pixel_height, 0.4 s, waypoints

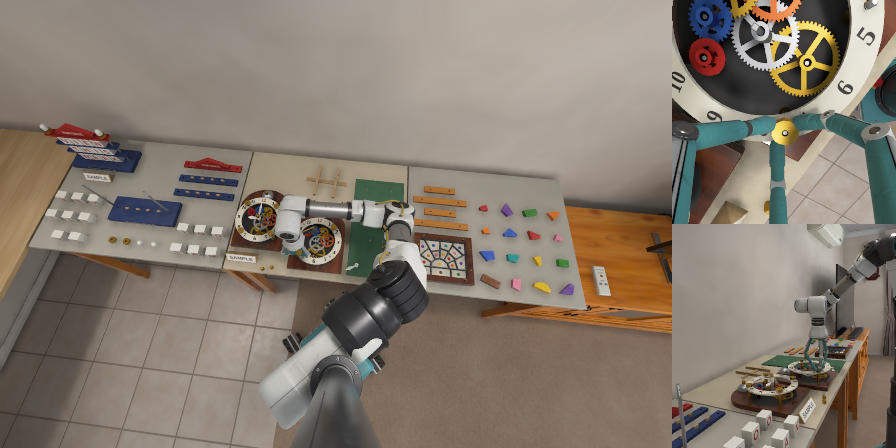R -155 1145 353, 0 100 0, -7 0 -100, 18, tips 0 -15 198, 14 8 199, -16 1 199. Base. Head -39 67. Camera 1228, 0 92 39, 100 0 0

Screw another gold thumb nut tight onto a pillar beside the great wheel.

R298251093500500500499t500499500i501500500m499500500 B501500500
